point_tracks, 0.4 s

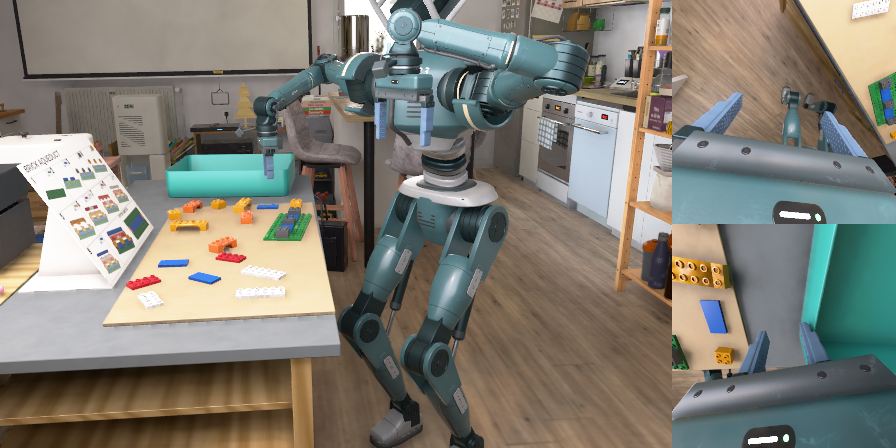R -213 -160 1938, 1 96 29, -26 -28 92, 44. L 132 -174 1214, 1 96 29, -64 -22 73, 110. Base. Camera 487, -2 -96 -29
0: (266.2, 134.6, 1.903)
1: (269.5, 174.5, 1.909)
2: (266.3, 170.5, 1.968)
10: (402.9, 73.1, 1.179)
11: (378.6, 131.8, 1.262)
12: (426.1, 139.1, 1.166)
base: (0.000, 0.000, 0.000)

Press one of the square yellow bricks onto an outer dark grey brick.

0: (266.2, 134.6, 1.904)
1: (269.5, 174.6, 1.909)
2: (266.2, 170.5, 1.968)
10: (402.8, 73.1, 1.180)
11: (378.5, 131.8, 1.262)
12: (426.0, 139.1, 1.167)
base: (-0.004, -0.007, 0.005)
